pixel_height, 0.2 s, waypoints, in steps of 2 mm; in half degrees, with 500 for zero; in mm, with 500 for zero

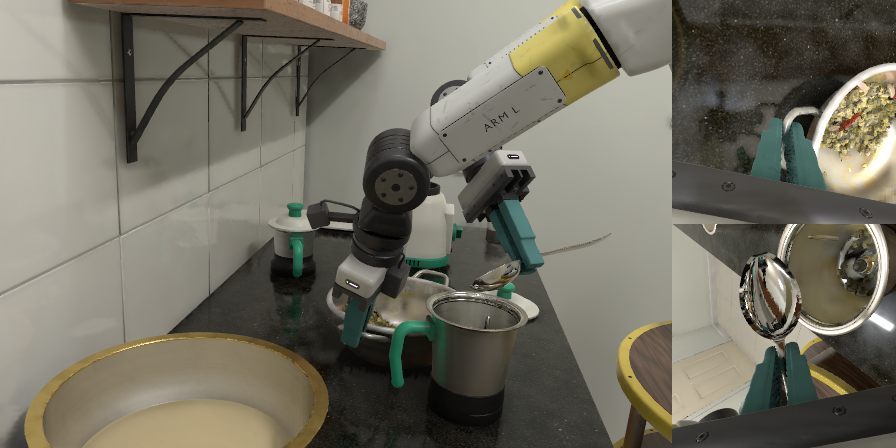R 263 233 729, 28 68 -68, -28 74 61, 8. L 42 349 738, -12 93 35, 47 -26 84, 8. Camera 1307, 1 26 97, 100 -5 0

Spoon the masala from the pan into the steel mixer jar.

R524265534507493515492 L353331479500500500492
